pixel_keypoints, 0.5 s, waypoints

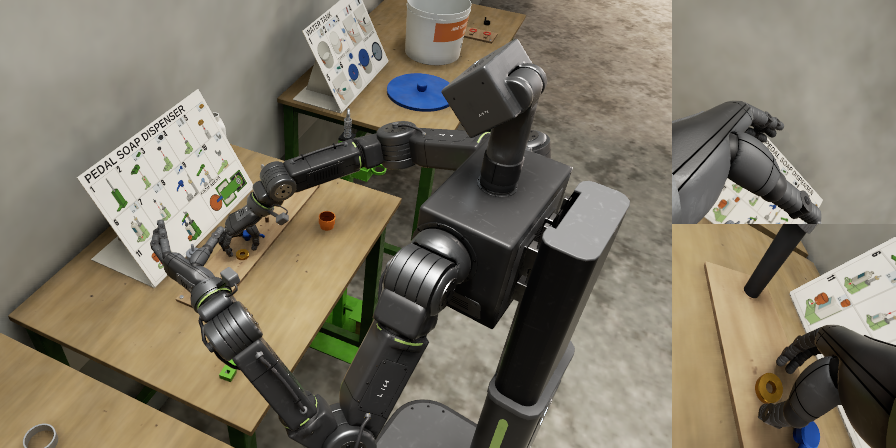R -224 59 1500, -2 75 67, -96 16 -22, 44, tips 13 11 105, 20 68 106, 5 68 105, -9 33 56, -18 33 50. L -243 9 1048, 5 -78 63, 100 9 3, 81, tips 13 10 103, 18 -89 104, 3 -89 105, -11 -90 102, -24 -88 86. Base. Camera 1934, 3 -74 -67

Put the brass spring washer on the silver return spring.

R402485506418538505394545506t500504500i501496500m500496500r500500500l500500500 L340597500385510500324503500 B500500500
